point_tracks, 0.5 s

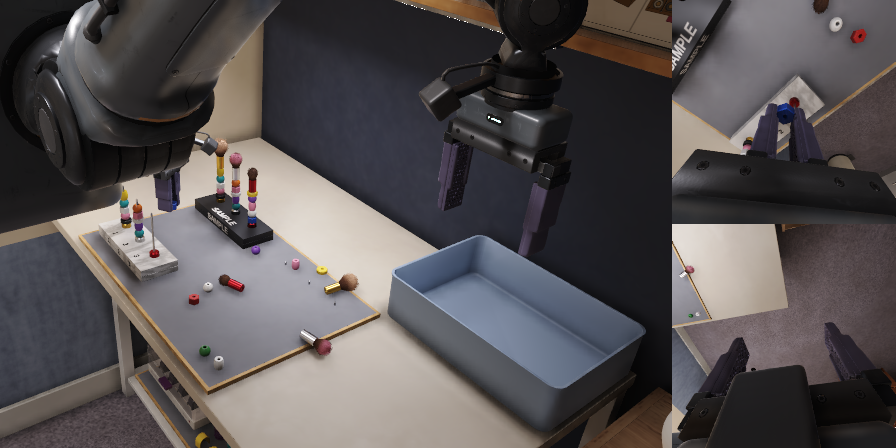R 153 -6 656, -7 87 49, 62 43 -65, 94. L -334 -44 1320, -7 86 50, -29 46 -84, 19. Base. Camera 792, 7 -87 -49
0: (514.5, 100.7, 0.596)
1: (447.0, 193.7, 0.693)
2: (536.5, 242.3, 0.619)
10: (164.4, 145.4, 1.261)
11: (163.0, 205.1, 1.304)
12: (172.6, 196.8, 1.337)
base: (0.000, 0.000, 0.000)

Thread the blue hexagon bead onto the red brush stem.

0: (514.2, 100.9, 0.597)
1: (446.8, 193.9, 0.693)
2: (536.3, 242.4, 0.619)
10: (143.2, 136.3, 1.236)
11: (141.8, 196.9, 1.281)
12: (152.3, 189.8, 1.310)
